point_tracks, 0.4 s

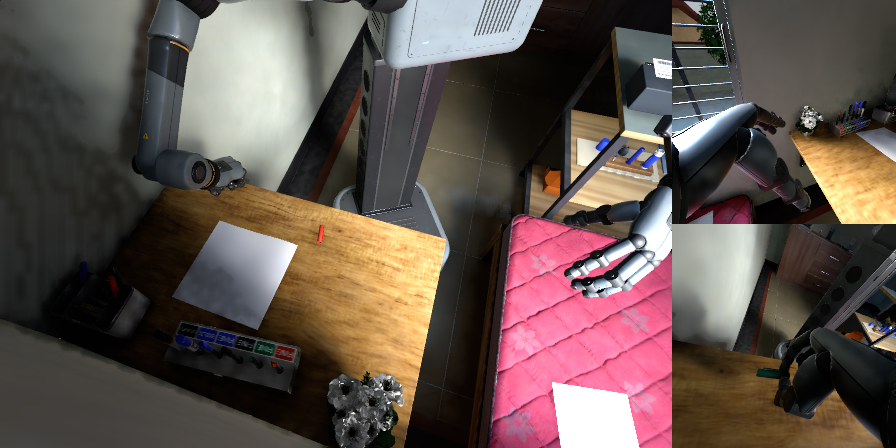R -280 -94 900, -20 44 87, 62 -63 46, 0, tips 17 33 107, 25 55 109, 6 44 68, -13 41 60. L 365 35 541, -62 34 71, 34 -70 62, 96, tips 17 13 122, 29 -106 123, 6 -107 125, -18 -107 121. Base. Camera 754, -1 -51 -86
0: (221.2, 157.2, 0.795)
1: (221.7, 188.1, 0.895)
2: (227.7, 183.5, 0.904)
3: (0.017, 0.033, 0.107)
4: (0.025, 0.055, 0.109)
5: (0.006, 0.044, 0.068)
6: (-0.013, 0.041, 0.060)
10: (677.2, 218.7, 0.455)
11: (571.4, 219.2, 0.577)
12: (577.9, 276.1, 0.504)
13: (0.017, 0.013, 0.122)
14: (0.029, -0.106, 0.123)
15: (0.006, -0.107, 0.125)
16: (-0.018, -0.107, 0.121)
base: (0.000, 0.000, 0.000)

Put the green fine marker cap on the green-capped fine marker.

0: (214.8, 157.1, 0.748)
1: (219.7, 195.7, 0.841)
2: (227.5, 191.9, 0.850)
3: (0.018, 0.036, 0.106)
4: (0.025, 0.053, 0.108)
5: (0.006, 0.044, 0.069)
10: (677.0, 218.8, 0.455)
11: (571.3, 219.1, 0.577)
12: (577.7, 276.2, 0.505)
